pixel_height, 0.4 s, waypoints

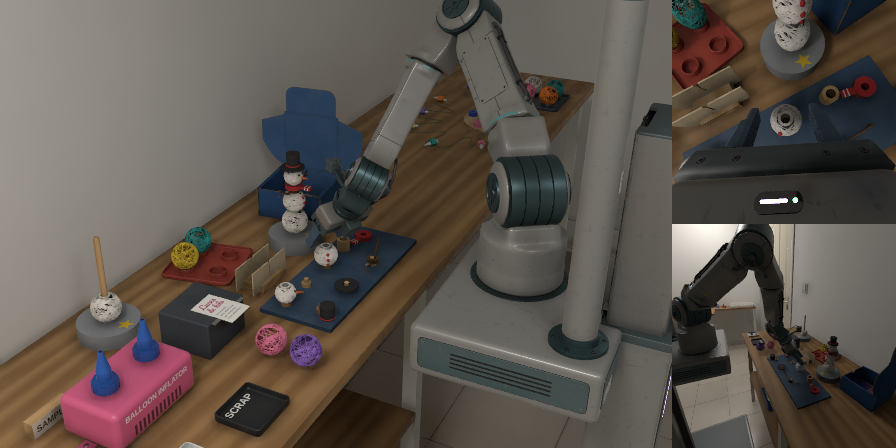R -29 867 1608, -37 80 48, 79 0 61, 63. Base. Camera 952, 0 46 89, 100 1 0

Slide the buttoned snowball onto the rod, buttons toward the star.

R325254040500501500500 B500500500
